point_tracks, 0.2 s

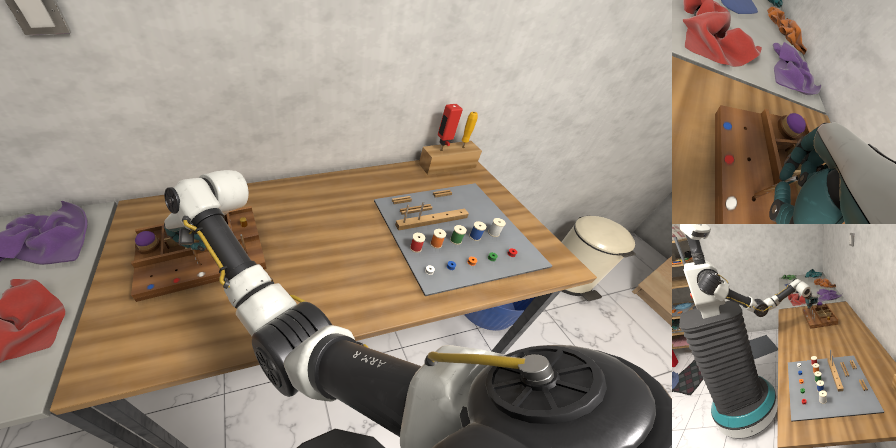R -331 53 738, -10 67 73, -96 -27 11, 0, tips 18 37 106, 19 53 108, 6 44 66, -10 42 59, -21 41 53. Base. Head -37 43. Camera 1453, 2 -71 -70
0: (177.4, 209.5, 0.650)
1: (194.8, 247.4, 0.737)
2: (186.9, 245.0, 0.739)
3: (0.018, 0.037, 0.106)
4: (0.019, 0.053, 0.108)
5: (0.006, 0.044, 0.066)
6: (-0.010, 0.042, 0.059)
7: (-0.021, 0.041, 0.053)
base: (0.000, 0.000, 0.000)
head: (-0.643, 0.743)

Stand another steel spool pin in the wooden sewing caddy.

0: (177.6, 209.3, 0.650)
1: (195.0, 247.3, 0.737)
2: (187.1, 244.9, 0.739)
3: (0.018, 0.039, 0.105)
4: (0.020, 0.049, 0.106)
5: (0.006, 0.044, 0.067)
6: (-0.010, 0.042, 0.060)
7: (-0.022, 0.041, 0.053)
head: (-0.641, 0.743)
